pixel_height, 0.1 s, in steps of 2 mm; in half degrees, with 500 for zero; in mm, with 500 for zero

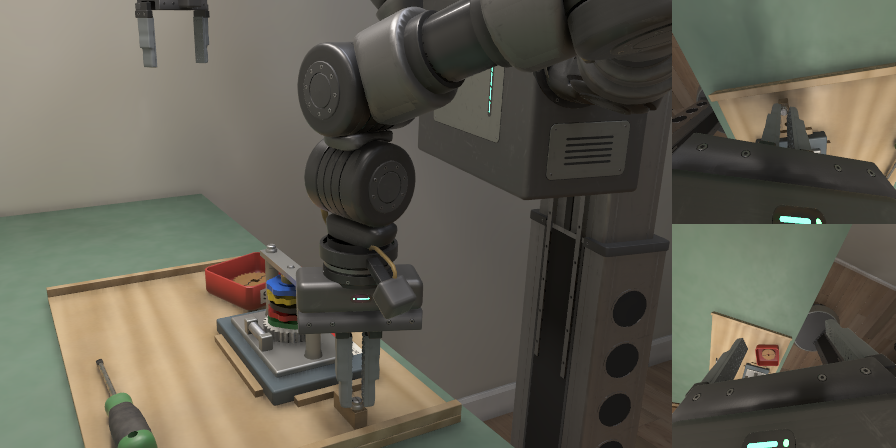R -257 70 1119, 0 100 0, 49 0 87, 110. L 21 345 565, 0 100 0, -100 0 -9, 10. Camera 1239, 0 30 95, 100 0 0

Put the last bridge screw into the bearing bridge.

L355391447500500500490
